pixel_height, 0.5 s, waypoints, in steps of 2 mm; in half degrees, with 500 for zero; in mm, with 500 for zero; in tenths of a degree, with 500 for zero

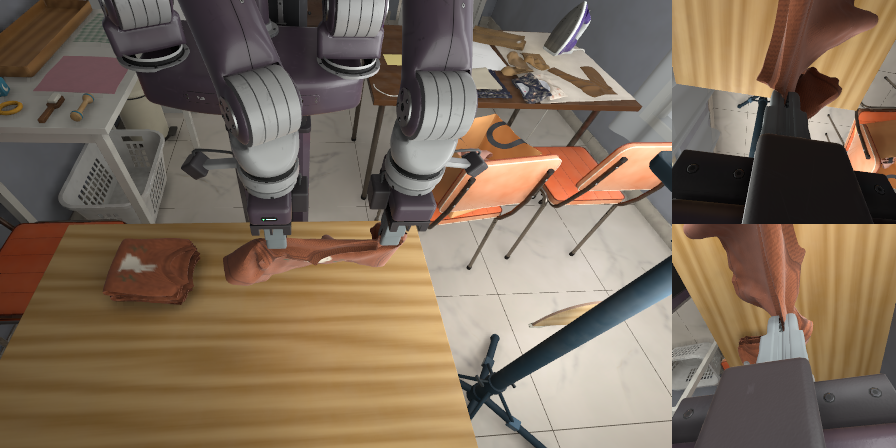R -56 418 305, 0 100 3, 8 3 -100, 3. L 112 412 316, -1 100 3, -8 -3 100, 2. Base. Camera 1528, 6 78 63, 100 -8 0

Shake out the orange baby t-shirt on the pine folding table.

R272163593496500500498 L389162596496500499498
